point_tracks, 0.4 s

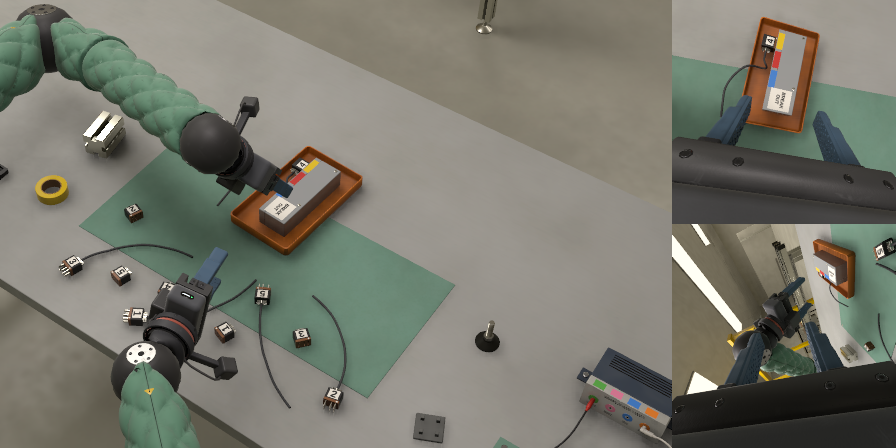R -172 66 1506, 34 -61 71, -24 68 70, 50. L -115 -74 1736, 33 20 92, 80 47 -38, 73. Camera 1411, 3 -65 -76
0: (175.9, 327.8, 1.420)
1: (217.7, 253.6, 1.482)
2: (209.8, 285.4, 1.530)
10: (234.4, 158.7, 1.625)
11: (286.9, 190.7, 1.718)
12: (243.0, 165.1, 1.754)

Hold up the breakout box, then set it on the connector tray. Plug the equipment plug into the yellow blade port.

done
